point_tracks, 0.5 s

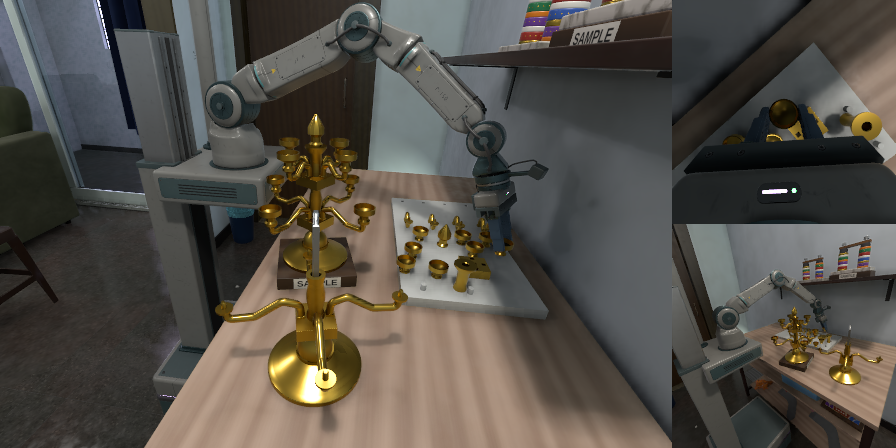R 364 38 706, 25 95 20, -68 32 -66, 41. Base. Camera 439, 3 -89 -45
0: (493.2, 187.0, 0.683)
1: (506.4, 235.6, 0.726)
2: (497.0, 245.4, 0.686)
base: (0.000, 0.000, 0.000)

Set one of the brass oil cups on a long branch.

0: (463.6, 169.9, 0.589)
1: (478.5, 228.2, 0.629)
2: (468.0, 236.8, 0.595)
